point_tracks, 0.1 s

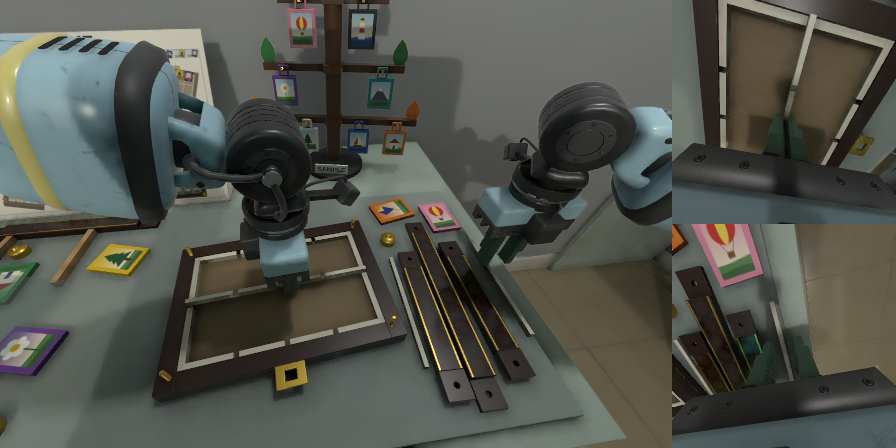R 249 49 423, 0 71 71, 99 -10 10, 28. L -66 81 390, -2 70 71, 23 69 -68, 5. Base. Camera 376, 0 -71 -70
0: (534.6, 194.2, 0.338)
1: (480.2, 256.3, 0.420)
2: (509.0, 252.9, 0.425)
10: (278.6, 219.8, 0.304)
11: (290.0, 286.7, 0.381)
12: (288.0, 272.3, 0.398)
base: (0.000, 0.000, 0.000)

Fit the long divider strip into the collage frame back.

0: (534.9, 194.3, 0.338)
1: (480.4, 256.3, 0.420)
2: (509.2, 253.0, 0.425)
10: (279.7, 221.7, 0.306)
11: (291.5, 285.9, 0.386)
12: (289.8, 274.2, 0.399)
